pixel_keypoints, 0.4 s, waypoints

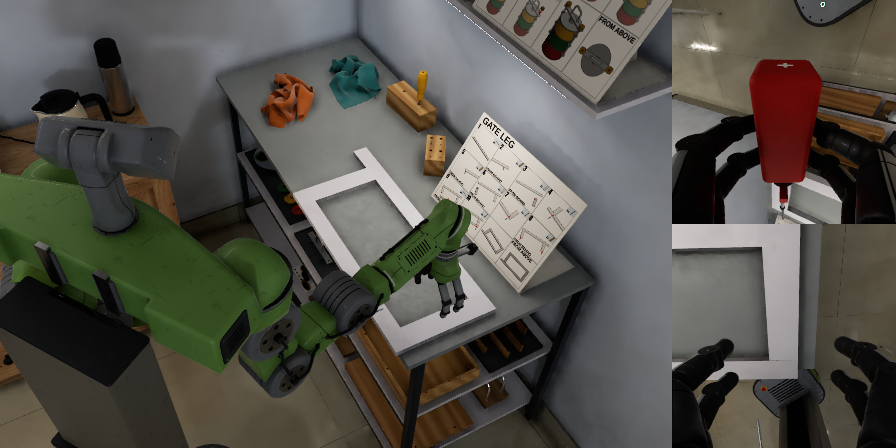R 241 165 1636, 1 69 73, 45 65 -61, 94, tips 18 -55 147, 18 55 146, -18 55 147, -18 -55 147. L -75 280 1586, 42 73 53, -43 -36 83, 34, tips 18 25 145, 18 -26 144, -18 -25 144, -18 25 145. Base. Camera 1463, -1 -68 -73

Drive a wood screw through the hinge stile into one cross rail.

R605553500586575501613630499t500500500i500500500m500500500r500500500 L441634496461679492467692500t500457475i500559451m501558452r501442455 B500500500
